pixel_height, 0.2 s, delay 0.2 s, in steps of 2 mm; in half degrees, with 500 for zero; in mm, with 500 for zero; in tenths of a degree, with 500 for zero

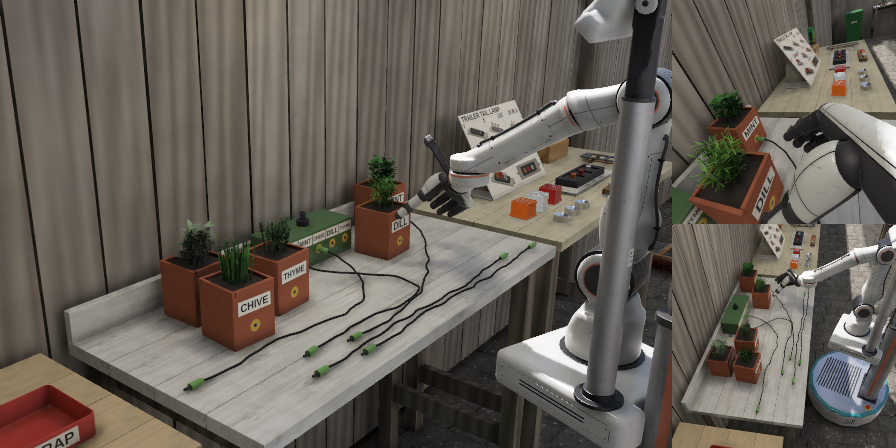R 212 577 1818, -60 67 44, 59 1 81, 136, tips 22 -13 176, 30 146 178, 6 146 178, -18 147 173, -40 143 148. Base. Camera 1573, 0 33 95, 100 0 0

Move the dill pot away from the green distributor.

R408205496495500492499t500501500i500500500m500500500r500499500l500502499 B500500500
